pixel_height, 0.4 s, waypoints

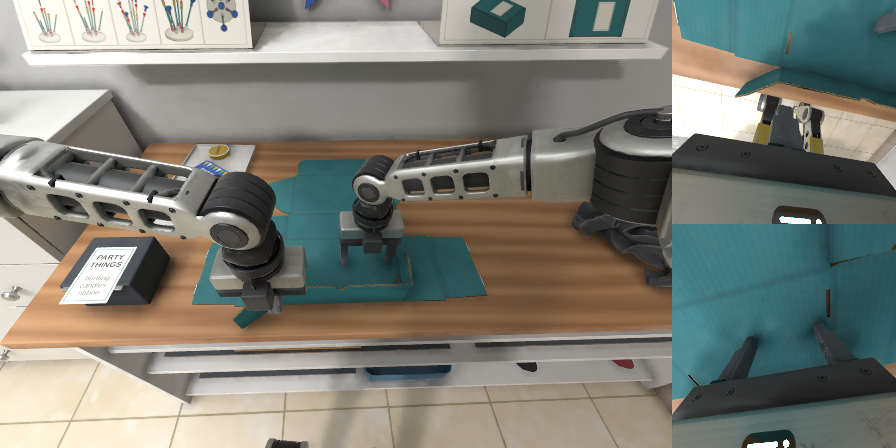R 63 485 341, 0 100 0, 100 0 4, 80. L -95 407 199, 0 100 1, 100 0 3, 0. Base. Head 4 48. Camera 500, 0 74 67, 100 0 0

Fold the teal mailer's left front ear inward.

R365261002500500501501 L270320047499500482500 B500500500
